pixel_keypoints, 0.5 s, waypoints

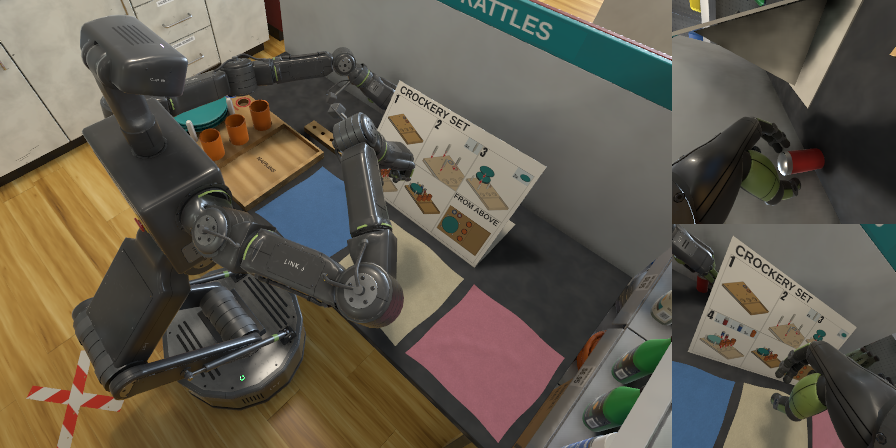R 117 -103 965, 0 57 82, 87 -40 28, 21, tips 15 29 124, 24 65 125, 7 65 125, -10 40 66, -21 39 59. L 168 -357 1326, 43 13 89, -68 -59 42, 46, tips 15 -16 124, 23 -77 125, 6 -77 125, -10 -40 66, -21 -39 60. Base. Camera 1753, 0 -57 -82

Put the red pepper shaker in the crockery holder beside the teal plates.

R556374500543435501556427499t500500500i500500500m500501499r500500499l500500500 L539305500546322498559335501t500493500i500507500m500507500r499500500l500500501 B500500500
